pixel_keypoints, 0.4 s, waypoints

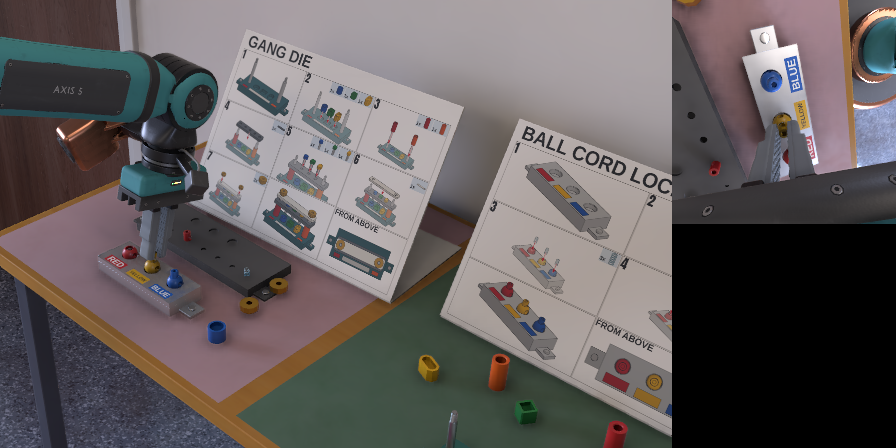R -248 33 1380, -20 91 37, -65 16 -75, 9. Camera 837, 3 -84 -54

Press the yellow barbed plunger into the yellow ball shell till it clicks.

R334413504324534499313537503
